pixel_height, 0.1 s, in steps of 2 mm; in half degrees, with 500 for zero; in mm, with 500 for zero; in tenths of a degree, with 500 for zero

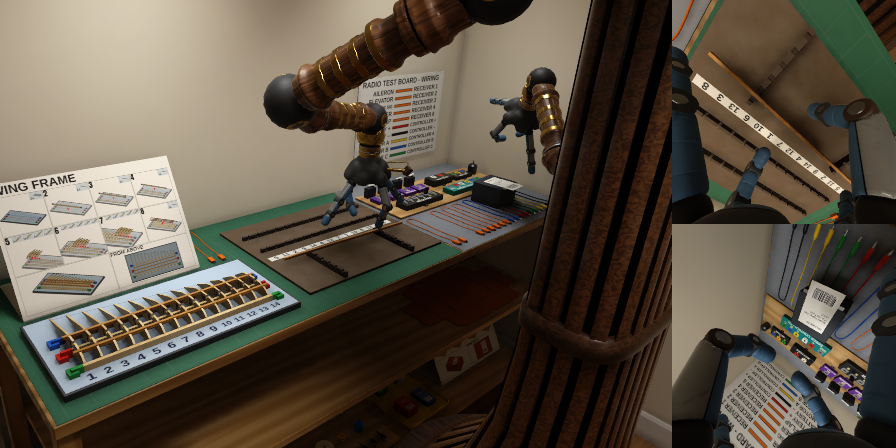R 610 476 1874, -1 77 64, -94 22 -27, 37, tips 0 -29 163, 146 0 157, 0 28 163, -146 0 158. L 115 632 1511, 0 100 1, 65 0 -76, 82, tips 0 57 179, 146 0 158, 0 -44 179, -146 0 157. Base. Camera 1483, 2 40 92, 100 -5 0

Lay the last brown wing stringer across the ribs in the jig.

R509136504500500500501i500500500m500500500r500500500 L364215424500501500477t500487500i500500500m500513500r500500500 B500500500
